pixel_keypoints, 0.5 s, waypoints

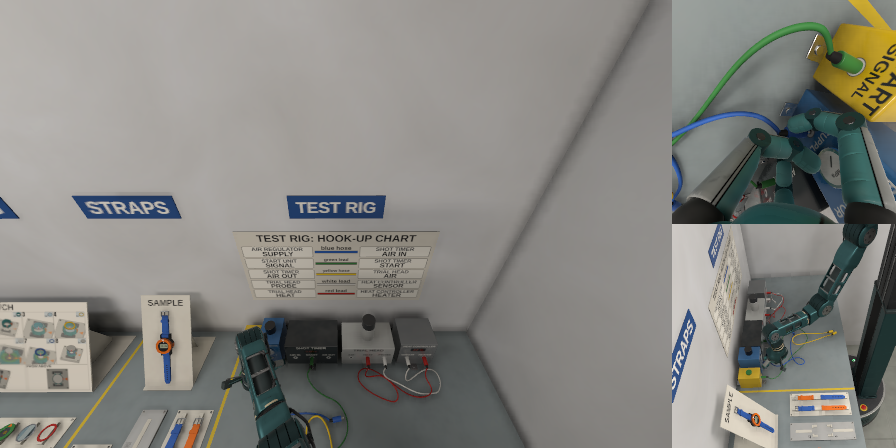R -226 497 765, 7 52 85, 15 -85 50, 22, tips 0 30 106, 12 7 137, -12 7 136. Base. Head 0 33. Camera 1668, 0 -84 -55

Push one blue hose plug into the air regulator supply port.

R421712510433718514435705504t500500501i486493490m513492491 B500500500
